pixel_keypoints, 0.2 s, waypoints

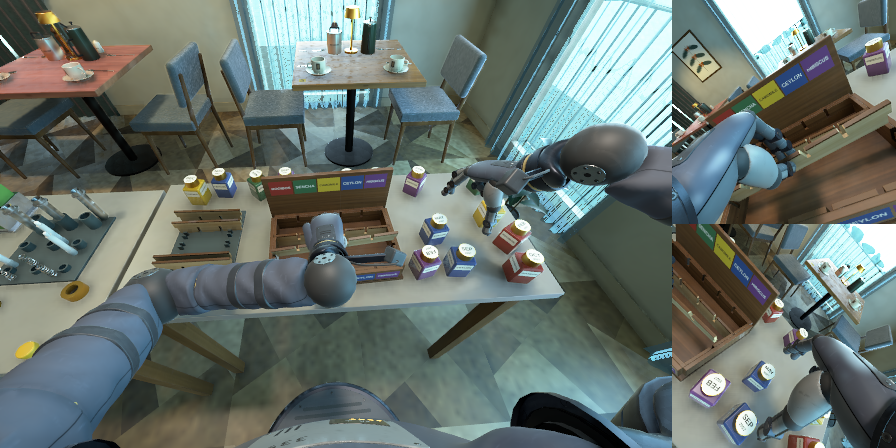R 267 -31 513, 0 63 77, -37 -72 59, 96, tips 15 -11 123, 23 106 124, 6 105 125, -10 40 66, -21 39 59. L -2 38 566, 5 31 95, 18 93 -32, 2, tips 15 -37 125, 24 -53 126, 7 -54 125, -10 -41 61, -21 -41 55. Base. Head -5 51. Camera 552, 0 -63 -78

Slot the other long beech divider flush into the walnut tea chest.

R658402499649507500611447500t500499500i499500500m500500500r500500500l500500500 L494503509497532509496522505t501494498i500502499m500503499r500500500l500500500 B500500501 E501499
